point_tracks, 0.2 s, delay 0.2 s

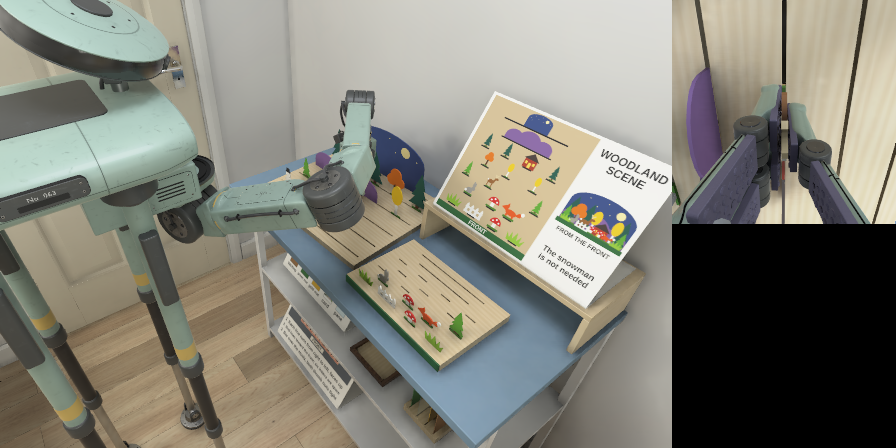R 55 -98 1268, -1 77 64, -75 41 -51, 2. Base. Camera 824, 1 -77 -63
0: (356.9, 149.2, 1.191)
1: (358.1, 185.8, 1.274)
2: (352.1, 188.8, 1.262)
base: (0.000, 0.000, 0.000)

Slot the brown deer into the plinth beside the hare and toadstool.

0: (358.4, 149.8, 1.183)
1: (359.1, 186.8, 1.264)
2: (353.7, 189.5, 1.254)
